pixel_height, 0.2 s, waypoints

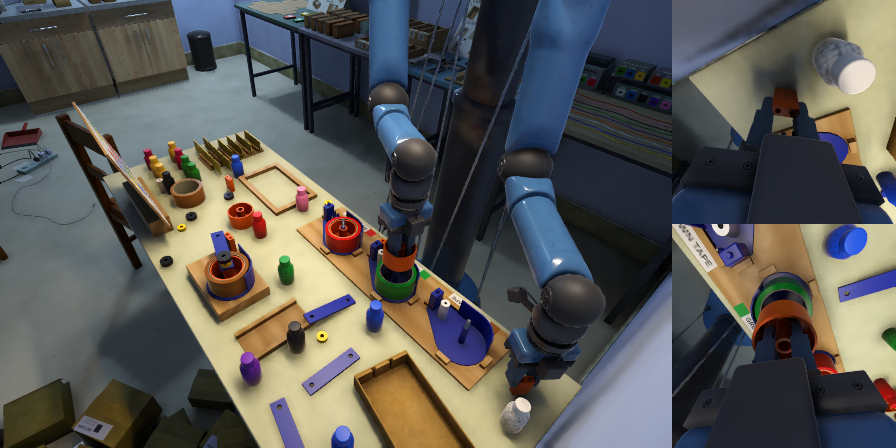R 136 576 576, 0 100 0, -92 0 -40, 20. L 338 663 338, 0 100 0, -100 0 -5, 27. Base. Camera 694, 0 66 75, 100 0 0

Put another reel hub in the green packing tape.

R399249118500500500480 L522376031500500500474 B500500500
